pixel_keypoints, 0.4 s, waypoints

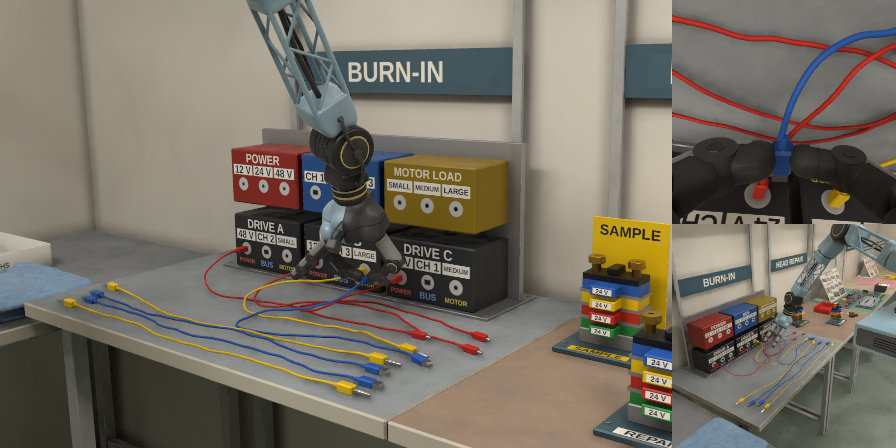R 54 101 1562, 16 83 53, -88 -12 46, 8, tips 0 -18 157, 30 126 156, 0 14 160, -30 124 158. Camera 1330, -3 -98 -20

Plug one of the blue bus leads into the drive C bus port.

R553512497572596495562594494t500518489i500500500m500472481r500502498
